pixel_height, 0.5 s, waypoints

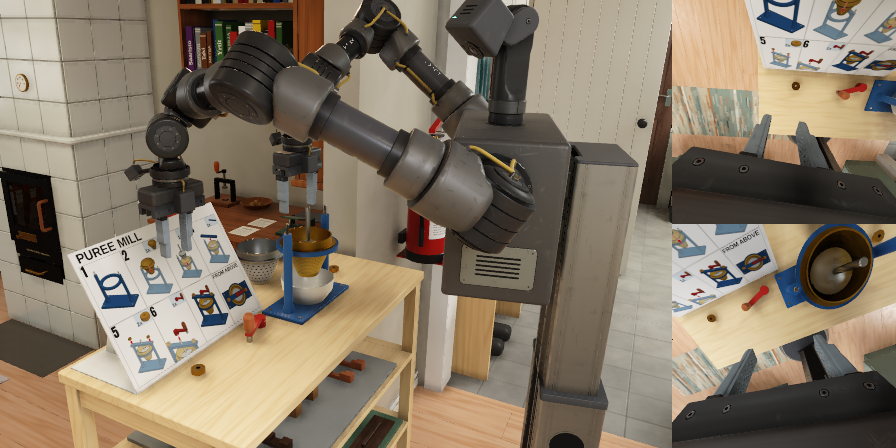R -81 366 1244, 0 100 0, 62 0 79, 80. L -291 384 1005, 0 100 0, 61 0 79, 36. Base. Camera 680, 0 32 95, 100 -1 0

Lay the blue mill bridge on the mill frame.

R293193298499604500474 L175246296500500500500 B500500500
